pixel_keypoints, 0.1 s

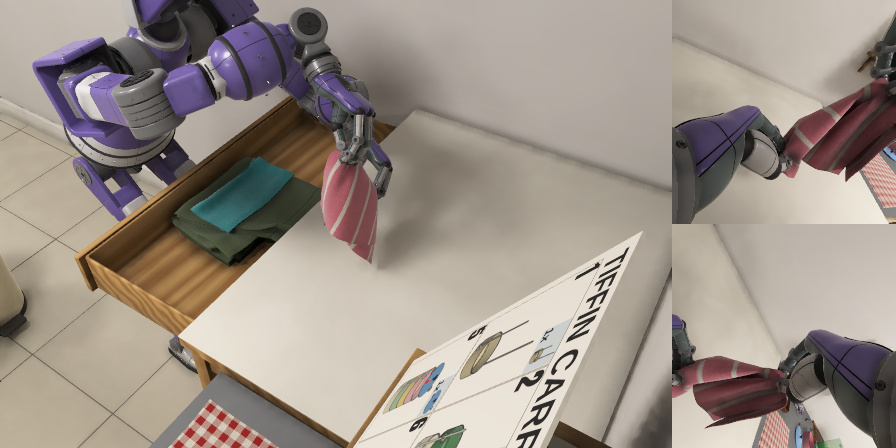R 18 -116 1085, -14 97 19, 86 21 -47, 0, tips 17 46 121, 21 60 125, 3 59 124, -13 55 122. L 43 -54 1236, -40 90 -19, -91 -35 23, 0, tips 16 -43 122, 20 -57 125, 4 -56 125, -13 -52 122. Base. Camera 1744, -3 -73 -68

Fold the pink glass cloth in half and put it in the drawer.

R520292497506397499516400499t502519490i500484494m501493497r500500500 L549363492522444502531448501t501490496i500508497m501504498r500500500 B500500500
